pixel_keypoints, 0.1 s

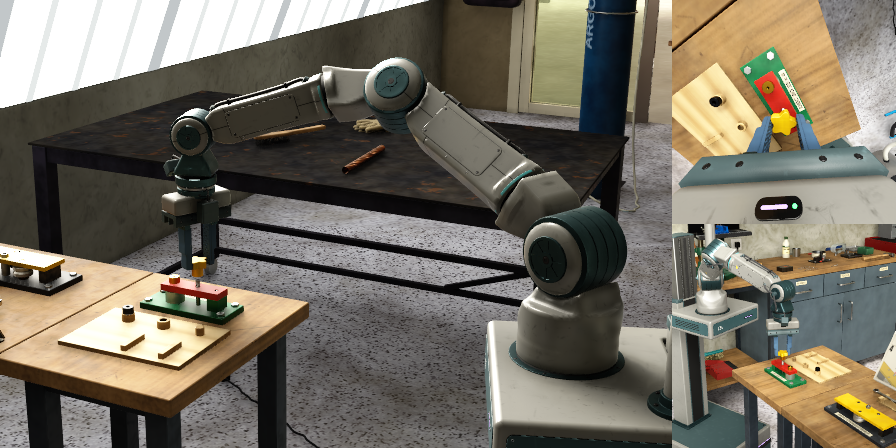R -237 61 1923, -1 95 31, 77 -19 61, 34. Camera 734, 1 -95 -30

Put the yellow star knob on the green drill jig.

R360460501352562503372555500
